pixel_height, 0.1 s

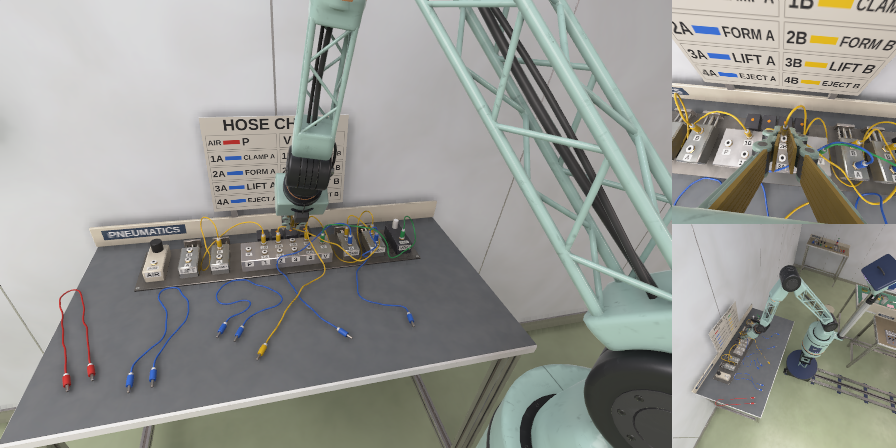R -96 584 866, -16 79 59, 98 5 20, 12. Base. Camera 721, 3 56 83, 100 -5 0

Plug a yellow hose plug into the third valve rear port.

R292227113507499497488 B500500500
